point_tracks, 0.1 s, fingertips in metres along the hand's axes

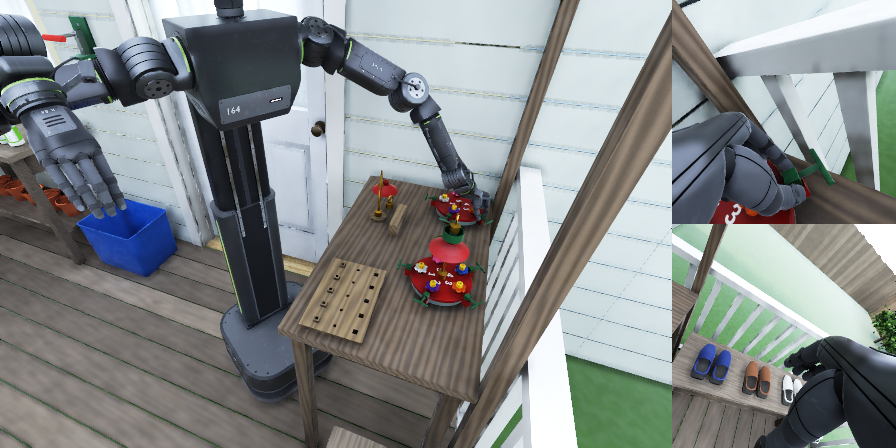R -329 -47 491, 0 78 63, 74 42 -53, 81, tips 13 -10 103, 18 89 104, 3 90 105, -11 90 102, -24 88 86. L 499 -29 1192, 21 88 42, -83 39 -40, 9, tips 13 -24 105, 13 -53 106, 6 -38 53, -9 -36 47, -18 -35 43. Base. Camera 774, 0 -78 -62
0: (59.3, 105.3, 0.416)
1: (88.5, 177.1, 0.518)
2: (115.8, 203.9, 0.464)
3 thumb: (0.013, -0.010, 0.103)
4 index: (0.018, 0.089, 0.104)
5 middle: (0.003, 0.090, 0.105)
6 ring: (-0.011, 0.090, 0.102)
7 little: (-0.024, 0.088, 0.086)
10: (479.5, 181.8, 1.142)
11: (478.1, 216.1, 1.187)
12: (483.6, 212.9, 1.198)
13 thumb: (0.013, -0.024, 0.105)
14 index: (0.013, -0.053, 0.106)
15 middle: (0.006, -0.038, 0.053)
16 ring: (-0.009, -0.036, 0.047)
17 little: (-0.018, -0.035, 0.043)
base: (0.000, 0.000, 0.000)

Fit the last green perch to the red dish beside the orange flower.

0: (59.6, 105.3, 0.416)
1: (88.7, 177.2, 0.518)
2: (116.1, 204.0, 0.464)
10: (479.2, 182.6, 1.143)
11: (476.4, 217.8, 1.184)
12: (484.9, 212.9, 1.202)
13 thumb: (0.013, -0.012, 0.105)
14 index: (0.013, -0.066, 0.106)
15 middle: (0.006, -0.037, 0.058)
16 ring: (-0.009, -0.034, 0.053)
17 little: (-0.018, -0.033, 0.047)
